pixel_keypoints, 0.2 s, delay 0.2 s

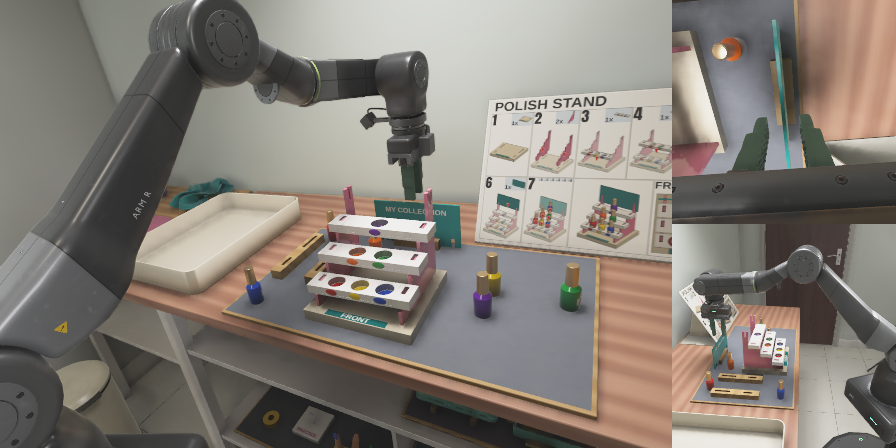R 157 -68 820, 16 90 41, 50 -43 75, 30. Base. Camera 436, -16 -90 -41

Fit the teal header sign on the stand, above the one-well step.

R572387519 B500500500
